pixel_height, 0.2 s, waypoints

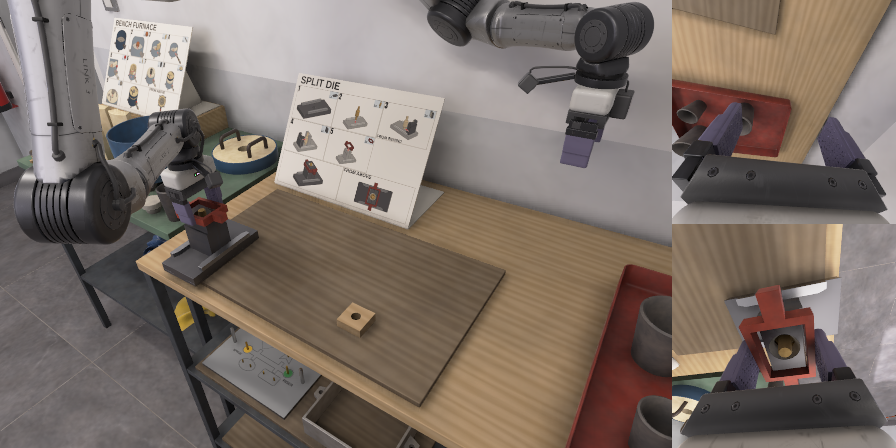R -310 503 795, 7 100 -5, -57 0 -82, 65. L 380 349 685, 0 100 0, 57 0 82, 94. Base. Camera 633, -4 57 82, 100 6 0

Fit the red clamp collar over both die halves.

R202211122504500506489 L582144285 B500500500
